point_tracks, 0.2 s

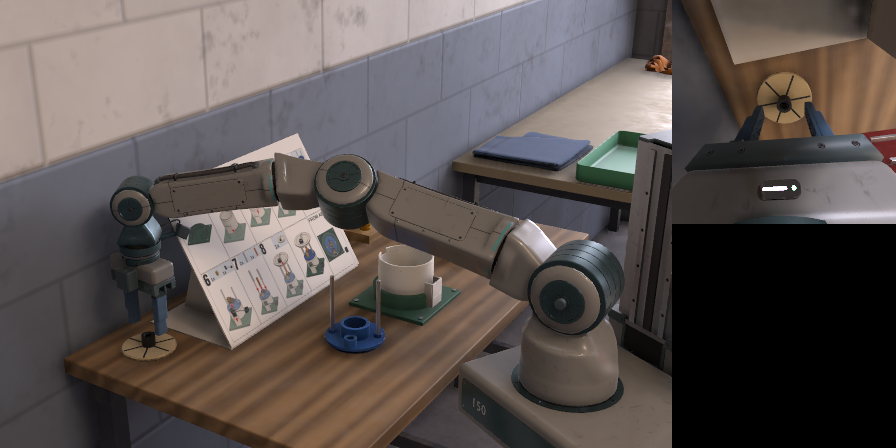R -327 169 1614, 1 93 38, 78 23 -58, 58. Base. Camera 808, -1 -93 -37
0: (140.1, 257.4, 1.569)
1: (131.5, 314.2, 1.636)
2: (161.6, 327.1, 1.591)
base: (0.000, 0.000, 0.000)

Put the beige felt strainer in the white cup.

0: (141.2, 269.9, 1.577)
1: (133.5, 325.4, 1.647)
2: (161.7, 339.4, 1.599)
